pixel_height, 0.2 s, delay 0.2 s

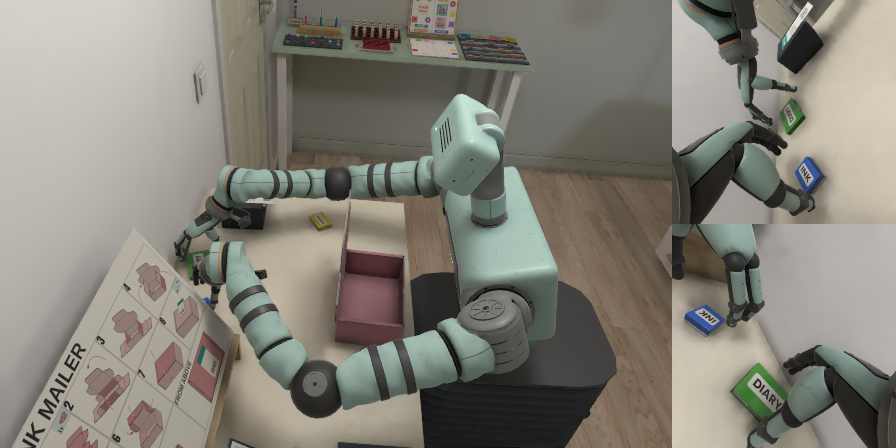R -272 860 894, 0 100 -1, -93 -1 -36, 81, tips 12 -9 104, 18 88 105, 3 88 106. L -234 848 758, -19 98 -7, 51 4 -86, 64, tips 13 -1 105, 18 -78 106, 3 -77 105. Base. Camera 907, 4 64 77, 100 -6 0

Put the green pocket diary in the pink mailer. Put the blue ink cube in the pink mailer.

R201252047500500501500t500500500i500500500m500500500 L200294047499503502499t500500500i500500500m500500500 B500500500
